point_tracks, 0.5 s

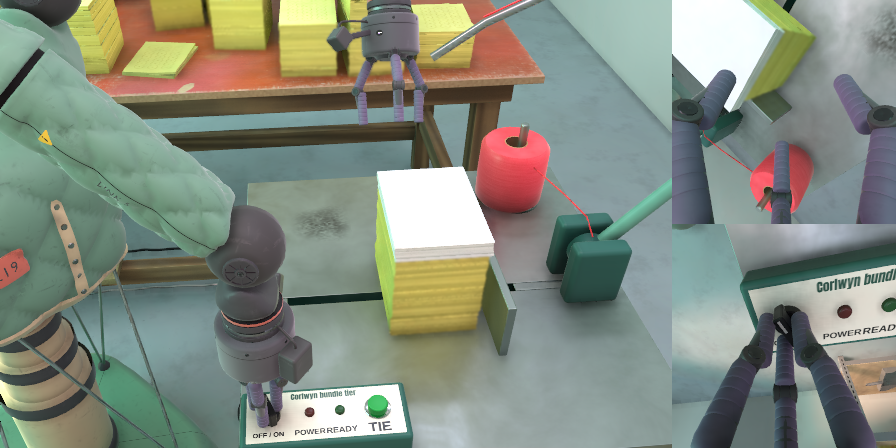R -83 211 780, 1 78 62, 89 -28 35, 16. L 84 -154 987, 5 99 11, -90 0 44, 83. Camera 705, -1 -78 -62
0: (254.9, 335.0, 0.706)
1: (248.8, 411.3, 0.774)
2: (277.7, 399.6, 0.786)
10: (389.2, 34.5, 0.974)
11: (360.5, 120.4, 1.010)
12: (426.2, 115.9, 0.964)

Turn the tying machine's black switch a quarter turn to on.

0: (255.4, 332.4, 0.708)
1: (256.4, 399.8, 0.786)
2: (270.4, 407.1, 0.778)
10: (389.3, 34.6, 0.974)
11: (360.6, 120.5, 1.010)
12: (426.3, 116.1, 0.964)
